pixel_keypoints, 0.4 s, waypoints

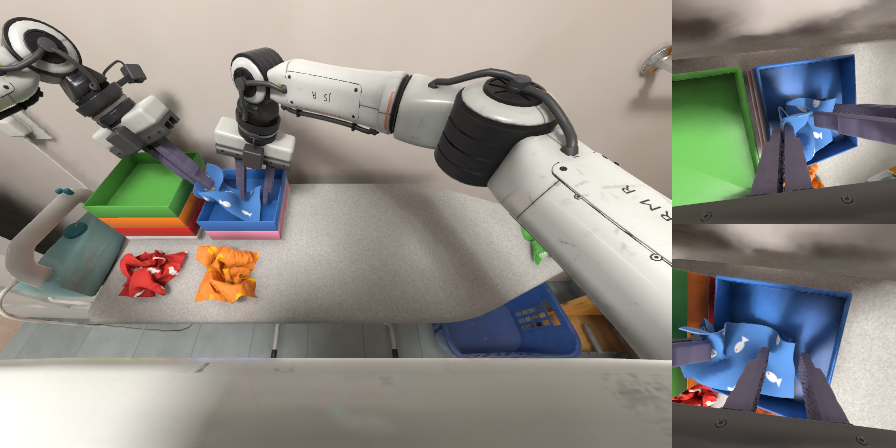R -188 -68 519, -32 55 78, 95 18 26, 39. L -288 -88 491, 39 53 75, 92 -23 -32, 3. Base. Head 0 55. Camera 1345, 0 -57 -82

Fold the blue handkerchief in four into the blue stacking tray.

R426391488408448489438457493 L315372500372437503366440499 B500500500 E500500
